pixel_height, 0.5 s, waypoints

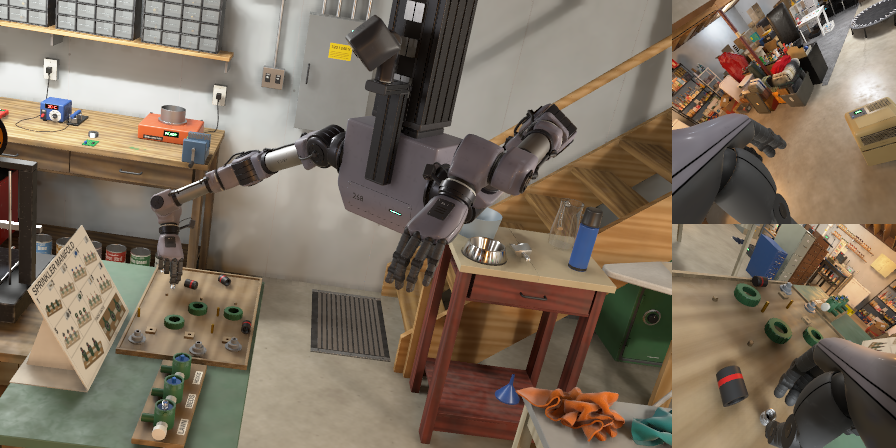R -355 1100 2182, 0 100 0, 36 0 -93, 25, tips 15 27 124, 22 67 125, 5 67 125, -11 40 66, -27 38 59. L 220 514 1174, 0 100 0, 63 0 78, 96, tips 15 12 123, 26 -105 124, 5 -106 125, -16 -106 122, -40 -102 103. Base. Camera 1148, 6 36 93, 99 -16 0

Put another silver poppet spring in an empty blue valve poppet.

R172281028500500500493t500505500i499494500m500495500r500500499l500500500 L414270634 B500500500
